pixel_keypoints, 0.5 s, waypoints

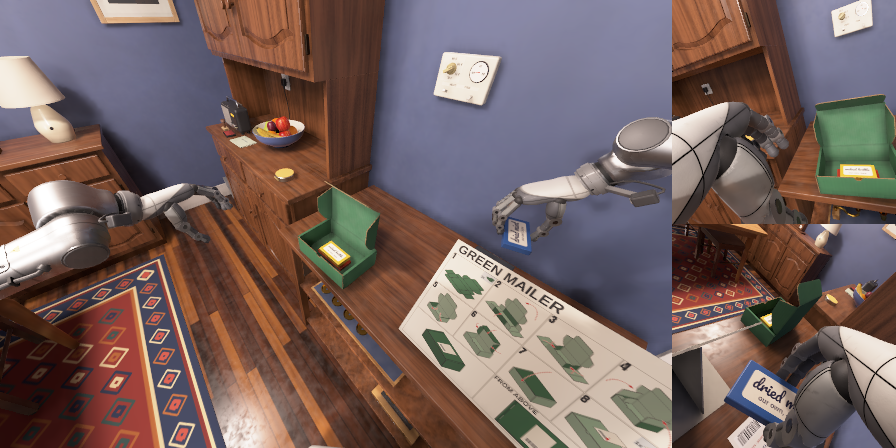R 426 18 556, -2 79 61, -87 -32 38, 49, tips 13 17 134, 25 82 135, 7 83 136, -12 83 131. L -286 -7 562, 48 52 70, -27 85 -45, 75, tips 11 -5 134, 25 -97 135, 6 -96 136, -11 -97 131. Base. Camera 1464, -1 -75 -66

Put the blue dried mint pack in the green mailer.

R641392601630467586613451600t500518497i499491499m500494499r500498500 L330447500368522497390468503t500500500i500500500m500500500r500500500 B500500500
